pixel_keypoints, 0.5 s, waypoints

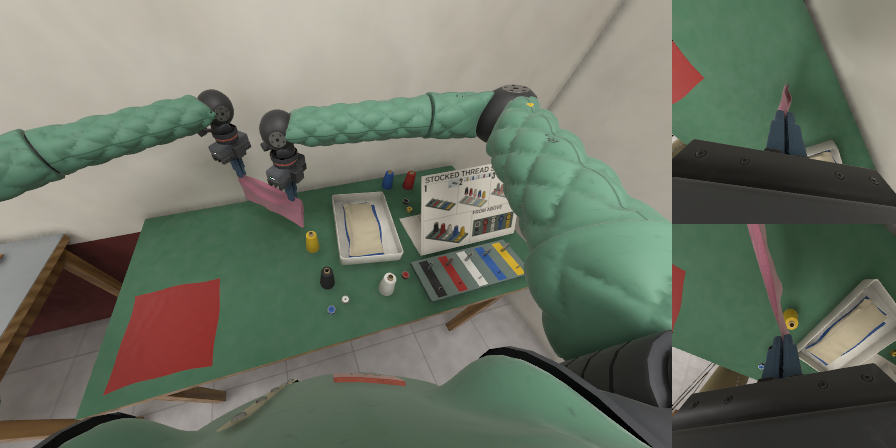R -132 -85 689, 0 63 77, 52 -66 54, 2. L -318 -172 759, 0 64 77, 52 -66 55, 2. Base. Head -8 50. Camera 745, 0 -64 -77

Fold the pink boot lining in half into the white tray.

R479413496477466494485458498 L431369532442414530435420527 B500500500
